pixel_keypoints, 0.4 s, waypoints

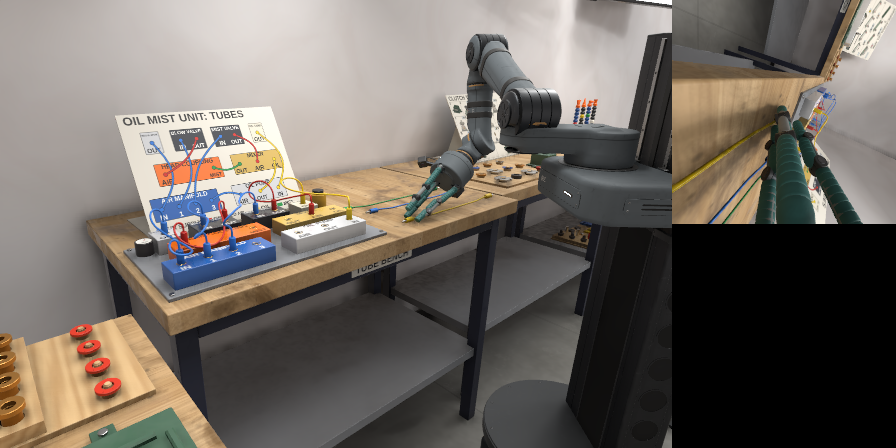R 196 -29 1121, -67 65 -35, 34 -15 -93, 27. Base. Camera 1184, 0 -94 -33

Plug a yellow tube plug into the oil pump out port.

R603440500572485498579481504 B500500500
